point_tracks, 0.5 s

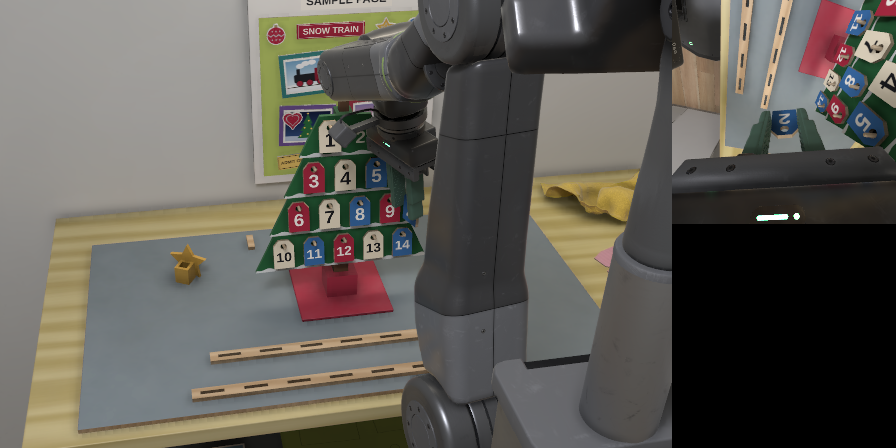R 99 -28 1200, 11 81 58, -52 -45 72, 30. Base. Camera 838, 1 -85 -53
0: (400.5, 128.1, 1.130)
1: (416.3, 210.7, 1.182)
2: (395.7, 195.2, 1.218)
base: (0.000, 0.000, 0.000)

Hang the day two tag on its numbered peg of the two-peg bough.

0: (380.4, 77.0, 1.100)
1: (392.8, 155.4, 1.174)
2: (364.2, 152.9, 1.179)
